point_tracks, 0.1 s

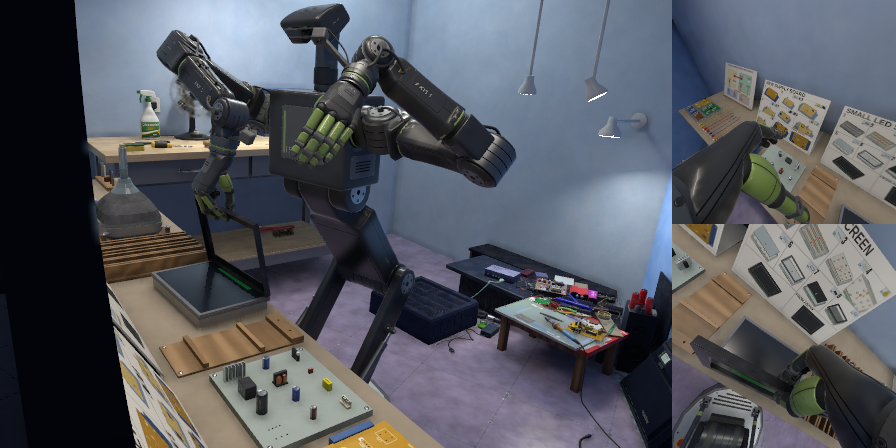R -249 -22 1145, 27 81 52, -78 50 -38, 0, tips 15 39 124, 23 51 126, 6 53 125, -10 43 56, -22 42 51. L -60 -133 876, -59 77 24, 1 -29 96, 96, tips 15 12 123, 21 -106 124, 4 -106 125, -13 -107 122, -28 -104 102. Base. Camera 513, 5 -96 -29
0: (203.5, 167.2, 1.082)
1: (228.8, 211.0, 1.149)
2: (221.2, 215.4, 1.141)
3: (0.015, 0.039, 0.124)
4: (0.023, 0.051, 0.126)
5: (0.006, 0.053, 0.125)
6: (-0.010, 0.043, 0.056)
7: (-0.022, 0.042, 0.051)
10: (341.5, 88.7, 0.847)
11: (302.5, 141.7, 0.931)
12: (297.7, 151.6, 0.820)
13: (0.015, 0.012, 0.123)
14: (0.021, -0.106, 0.124)
15: (0.004, -0.106, 0.125)
16: (-0.013, -0.107, 0.122)
17: (-0.028, -0.104, 0.102)
base: (0.000, 0.000, 0.000)

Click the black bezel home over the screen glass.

0: (204.4, 168.2, 1.083)
1: (229.5, 211.8, 1.149)
2: (221.9, 216.2, 1.142)
3: (0.018, 0.055, 0.118)
4: (0.021, 0.043, 0.122)
5: (0.006, 0.048, 0.122)
6: (-0.011, 0.043, 0.055)
7: (-0.021, 0.041, 0.052)
10: (341.6, 88.7, 0.847)
11: (302.5, 141.7, 0.931)
12: (297.7, 151.6, 0.820)
